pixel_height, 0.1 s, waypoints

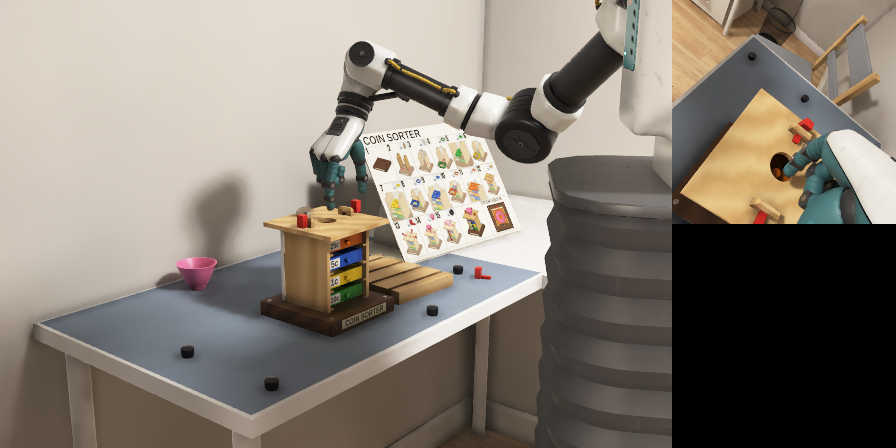R 16 308 1440, 11 99 13, -64 17 -75, 50, tips 15 2 125, 15 91 126, 6 43 74, -10 40 66, -21 39 60. Base. Camera 516, 0 24 97, 100 1 0

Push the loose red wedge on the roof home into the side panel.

R344194208501500499500i500500500m500500499r500500500l500500500 B500500500
